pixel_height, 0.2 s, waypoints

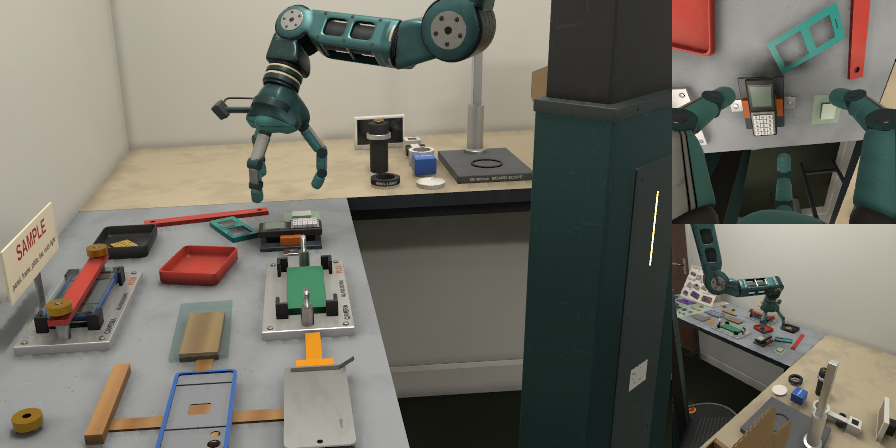R -106 340 1215, -5 99 10, 46 -7 89, 110, tips 0 -66 153, 54 31 153, -53 30 153. Base. Camera 441, -1 33 95, 100 4 0

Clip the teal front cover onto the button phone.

R262178100507501505483t500508500i491495500m510494500 B500500500
